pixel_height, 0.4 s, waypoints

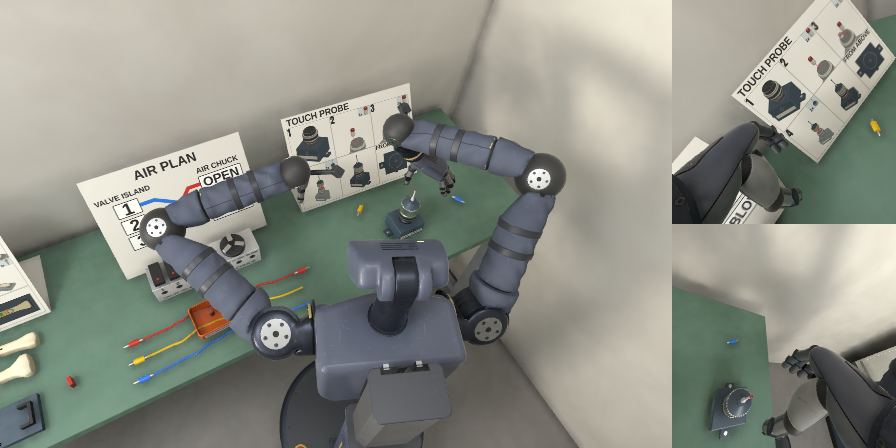R 285 916 729, 0 100 0, 100 0 -6, 80, tips 15 -1 125, 21 94 126, 4 94 125, -13 94 122, -27 92 108. L -45 978 746, 0 100 0, 9 0 -100, 60, tips 14 -9 124, 23 -84 125, 6 -84 125, -10 -41 66, -21 -39 60. Base. Camera 1170, 5 84 54, 100 -5 0

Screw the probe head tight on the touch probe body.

R435190267500484500501t500501500i500500500m500500500r500500500l499503498 L300187192500500500501t500500500i500500500m500500500r500500500l500500500 B500500500
